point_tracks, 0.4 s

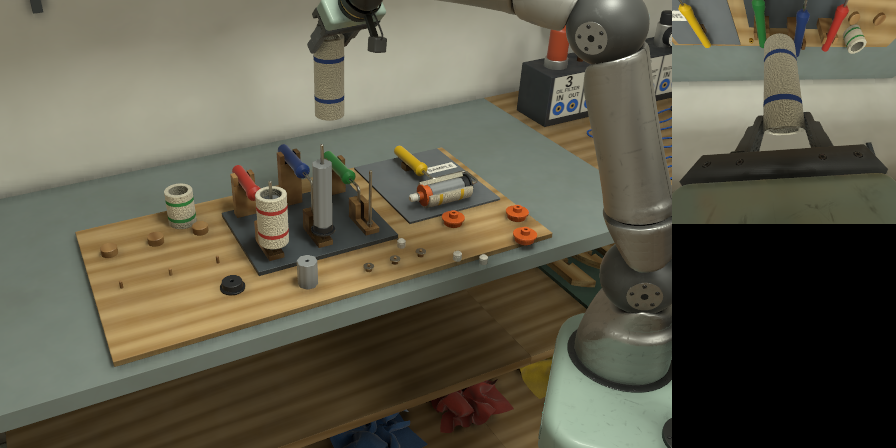R -12 -327 1337, -37 29 88, -85 29 -44, 55. Base. Camera 825, -1 -84 -54
0: (354.1, 4.6, 1.231)
1: (345.7, 37.5, 1.354)
2: (310.1, 44.9, 1.321)
base: (0.000, 0.000, 0.000)

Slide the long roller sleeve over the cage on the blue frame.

0: (343.8, 16.9, 1.146)
1: (340.7, 50.1, 1.269)
2: (303.0, 56.6, 1.244)
